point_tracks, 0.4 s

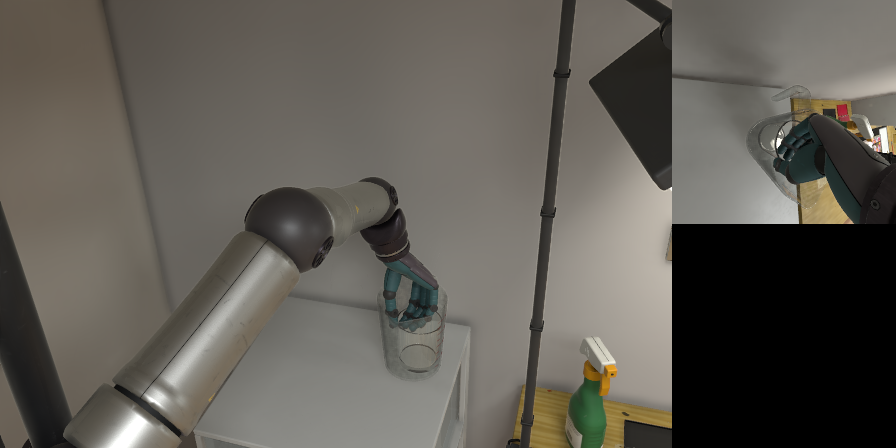R 111 168 1251, -18 97 17, 85 7 52, 4, tips 16 37 124, 18 57 124, 5 53 121, -12 57 121, -27 59 109. Camera 883, -6 -86 -50
0: (412.5, 253.1, 1.230)
1: (393.2, 319.6, 1.245)
2: (404.2, 319.5, 1.257)
3: (0.016, 0.037, 0.124)
4: (0.018, 0.057, 0.124)
5: (0.005, 0.053, 0.121)
6: (-0.012, 0.057, 0.121)
7: (-0.027, 0.059, 0.109)

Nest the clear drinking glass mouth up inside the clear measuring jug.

0: (413.4, 223.8, 1.199)
1: (387.3, 292.4, 1.207)
2: (412.2, 292.6, 1.234)
3: (0.015, 0.023, 0.124)
4: (0.020, 0.069, 0.125)
5: (0.005, 0.067, 0.124)
6: (-0.012, 0.069, 0.121)
7: (-0.027, 0.071, 0.109)
